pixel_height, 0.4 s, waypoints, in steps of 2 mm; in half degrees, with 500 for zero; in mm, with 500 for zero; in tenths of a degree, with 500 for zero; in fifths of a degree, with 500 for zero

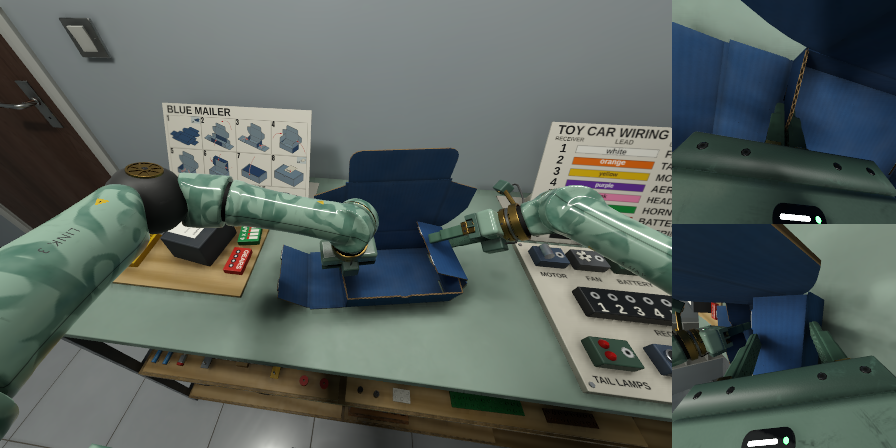R 242 423 361, -65 70 29, 76 58 30, 69. L 22 499 339, -3 97 24, 99 0 12, 2. Base. Head 8 46. Camera 1320, 0 72 70, 100 0 0

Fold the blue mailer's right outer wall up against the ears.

R438241447502501497499 L344271405499501500498 B500500500
